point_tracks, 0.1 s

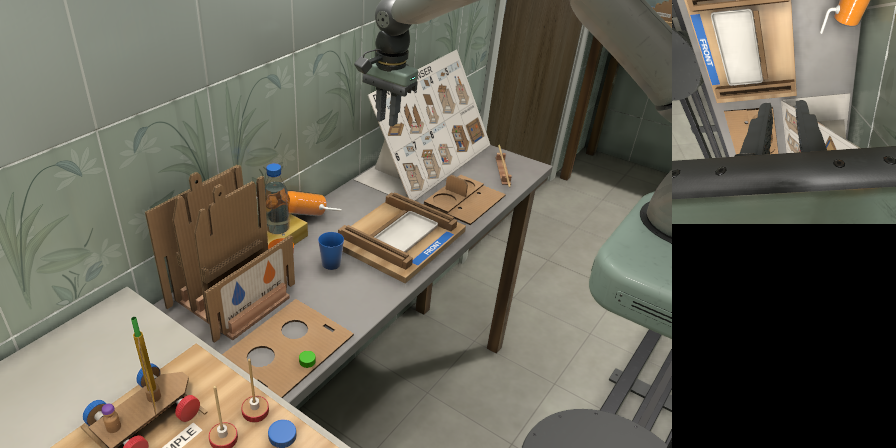R 112 -234 1370, -2 81 59, -76 -39 52, 23. Base. Camera 881, 0 -82 -58
0: (389.9, 64.1, 1.299)
1: (394.1, 119.4, 1.359)
2: (378.5, 113.6, 1.381)
base: (0.000, 0.000, 0.000)

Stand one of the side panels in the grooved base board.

0: (382.4, 45.3, 1.299)
1: (386.7, 101.4, 1.359)
2: (371.2, 95.8, 1.381)
